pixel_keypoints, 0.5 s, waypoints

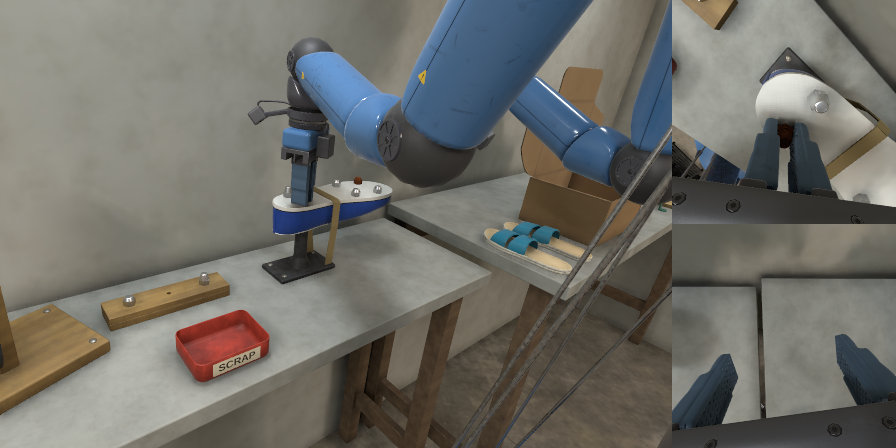R 262 -145 991, -29 61 74, 69 -40 60, 94. L -60 -50 767, -10 91 40, 32 -35 88, 15. Camera 431, 10 -91 -40

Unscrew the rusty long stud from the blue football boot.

R639344500 L471356500463454490468460511
